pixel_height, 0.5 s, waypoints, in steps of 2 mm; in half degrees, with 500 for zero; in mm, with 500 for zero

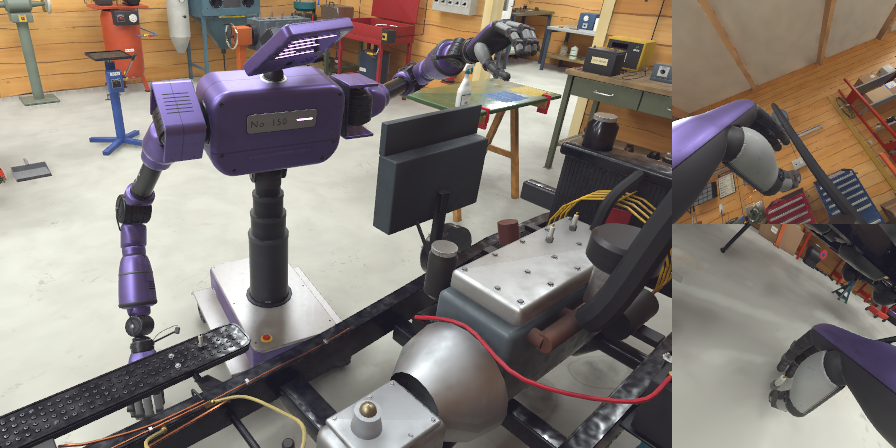R -619 1628 1438, 10 99 -1, 22 -3 -98, 48, tips 27 45 217, 37 119 219, 7 119 219, -22 120 213, -48 123 191. L 582 298 1699, 29 38 -88, -24 92 31, 66, tips 26 -36 218, 37 -128 220, 7 -127 219, -22 -129 213, -48 -132 191. Camera 1677, 2 47 88, 100 -5 0

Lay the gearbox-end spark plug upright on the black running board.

R160407023493501510501t500500500m500500500r500500500l500500500 L511062689500500500501t500500500i500500500m500500500l500500500
